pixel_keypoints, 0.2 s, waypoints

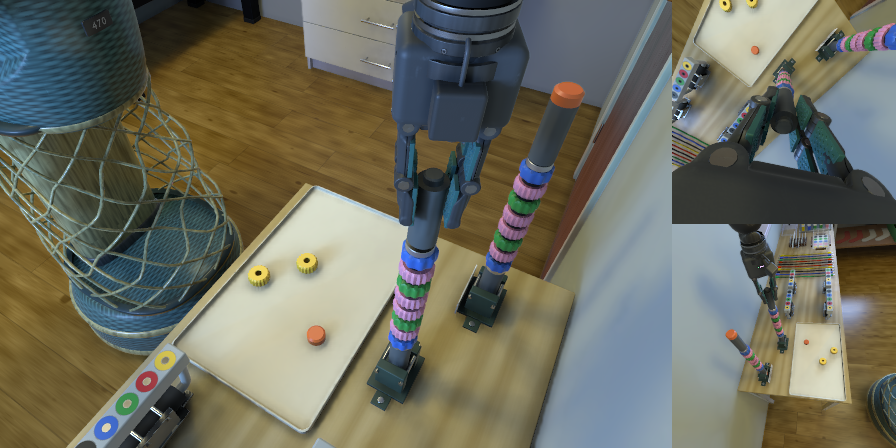R 83 -28 404, 2 66 75, 99 6 -8, 26. Camera 663, -2 -66 -75

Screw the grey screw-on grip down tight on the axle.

R617266498580436518608470478
